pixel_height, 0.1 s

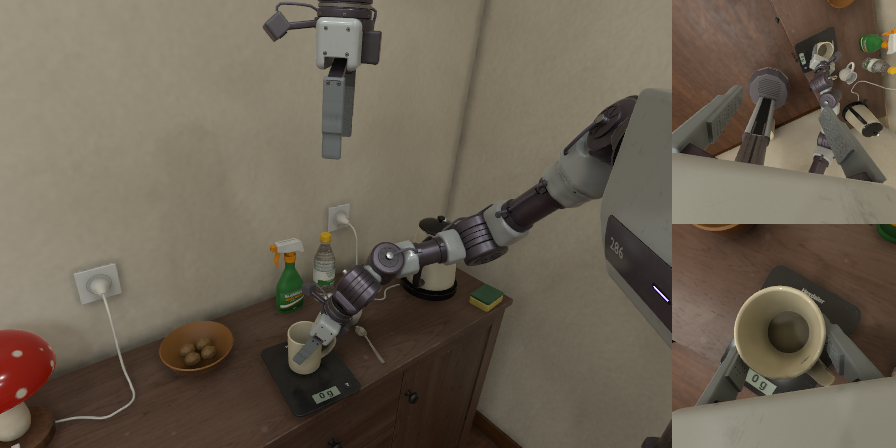R -39 680 732, -49 86 14, 27 0 96, 78. L 10 134 535, 0 100 0, 14 0 99, 104. Camera 754, 2 44 90, 100 -5 0

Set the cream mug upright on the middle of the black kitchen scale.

R304346071500500500478 L338136620500500500500
